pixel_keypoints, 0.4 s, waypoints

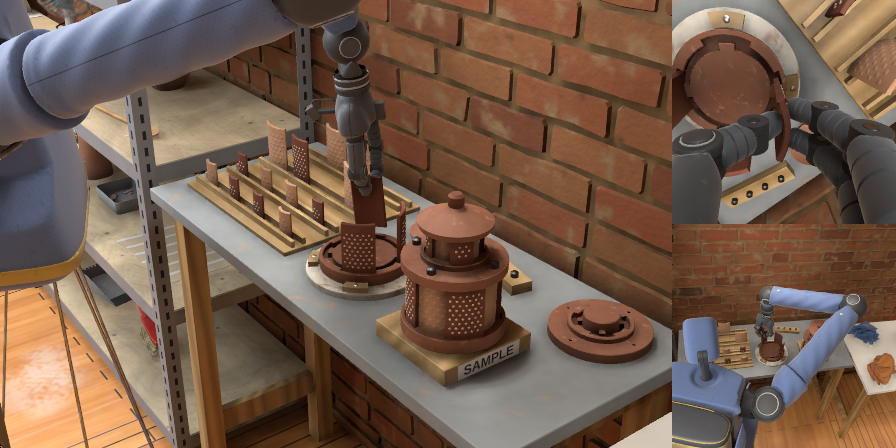R 53 -76 1664, 14 85 51, 20 -53 82, 0, tips 0 -11 176, 15 11 178, -15 12 178. Base. Camera 826, -3 -89 -45

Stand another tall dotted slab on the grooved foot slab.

R519355503528449503530441503t500511495i500491497m500493497 B500501500
